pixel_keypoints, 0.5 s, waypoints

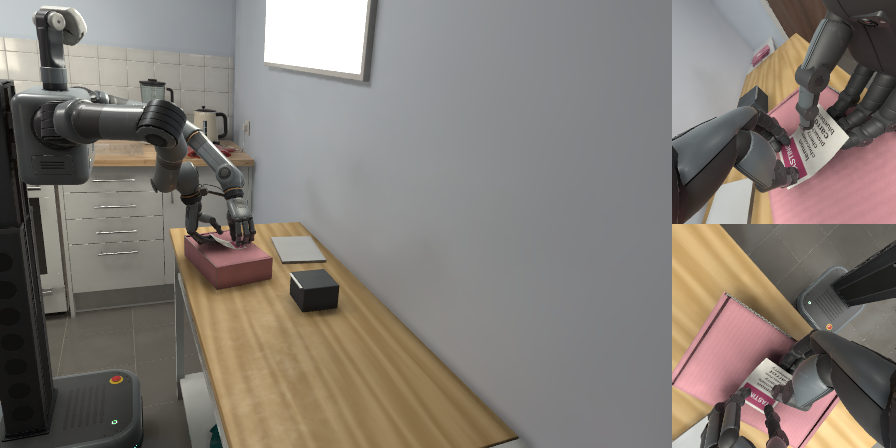R -389 38 1550, 63 49 60, -58 81 -6, 16, tips 17 31 123, 25 63 125, 6 63 124, -14 64 121. L -329 51 1595, -5 95 30, -58 -28 77, 34, tips 17 -21 124, 26 -72 125, 6 -72 124, -15 -72 121. Base. Camera 1478, 9 -94 -32

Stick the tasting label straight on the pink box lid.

R354484502383514501377523500t500500500i500500500m500500500r500500500 L401471501398519503406527498t499500500i500500500m500501500r499499500 B500500500
